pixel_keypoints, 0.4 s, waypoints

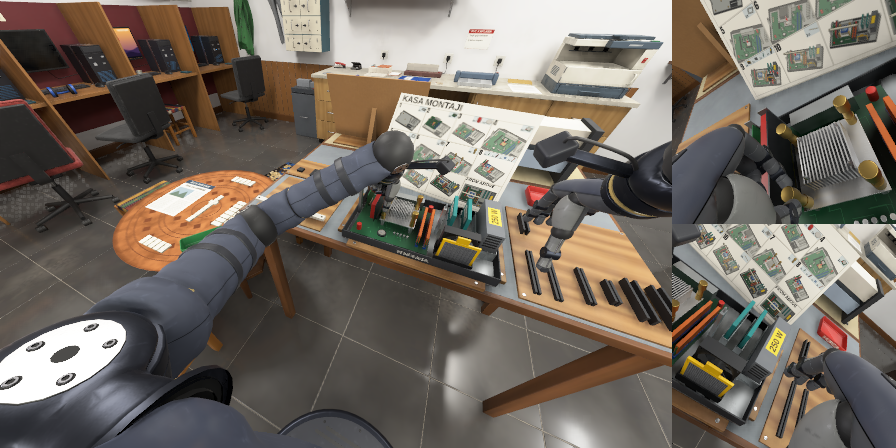R 332 23 368, 0 73 68, 44 -61 66, 96, tips 15 -12 123, 21 106 124, 4 106 125, -13 107 122, -28 104 102. L 134 -52 604, 0 74 68, -17 67 -72, 2, tips 15 -35 123, 16 -60 124, 7 -44 64, -10 -41 57, -21 -41 52. Base. Camera 1262, 0 -73 -68

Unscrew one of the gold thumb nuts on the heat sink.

Rt500500500 L556409500548475495548464505t496504500i503496500m500500505r500501505l500501503 B500500500
